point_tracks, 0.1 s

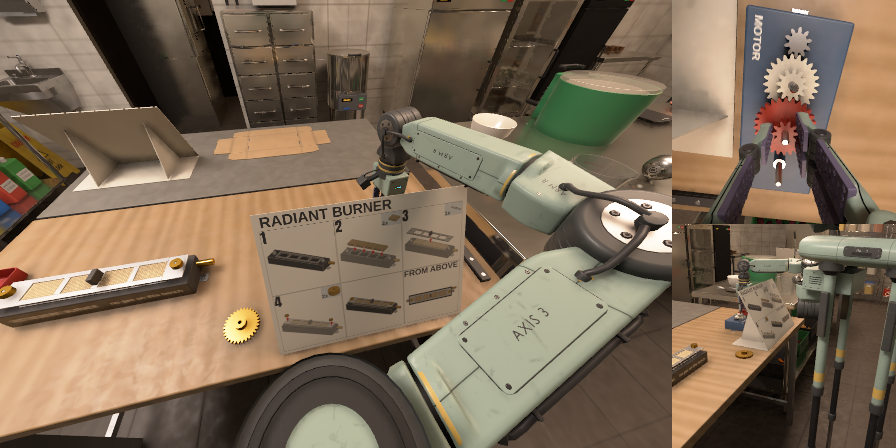R 131 -29 641, 0 70 71, -35 -67 66, 26. Base. Camera 529, 0 -70 -71
0: (388.0, 177.2, 0.556)
1: (384.9, 217.9, 0.626)
2: (377.1, 207.8, 0.656)
base: (0.000, 0.000, 0.000)

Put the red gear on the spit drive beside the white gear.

0: (388.3, 177.5, 0.557)
1: (387.4, 221.0, 0.619)
2: (375.5, 205.5, 0.665)
